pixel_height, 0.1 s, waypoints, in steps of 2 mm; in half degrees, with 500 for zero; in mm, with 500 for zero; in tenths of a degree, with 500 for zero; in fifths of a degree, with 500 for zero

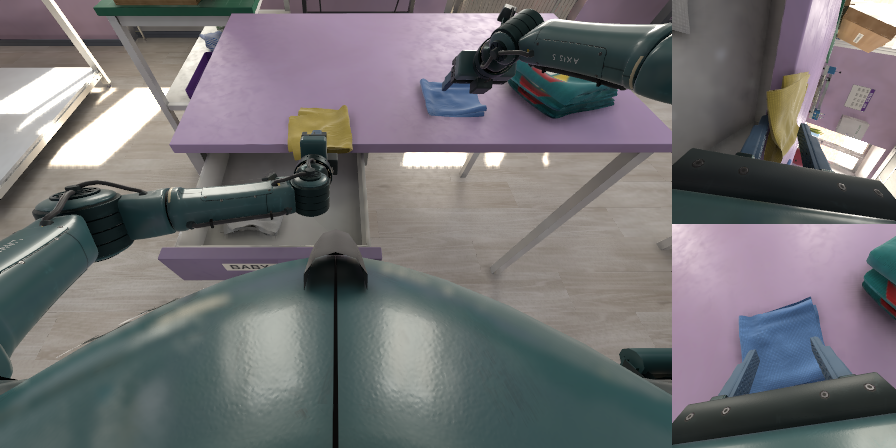R 304 375 636, 4 77 64, 100 -1 -5, 72. L -42 422 481, 0 34 94, 1 -94 34, 40. Base. Head 0 57. Camera 1249, 0 84 54, 100 0 0

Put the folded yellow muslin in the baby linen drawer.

R462084437 L316145414499499500472 B500500500 E500498
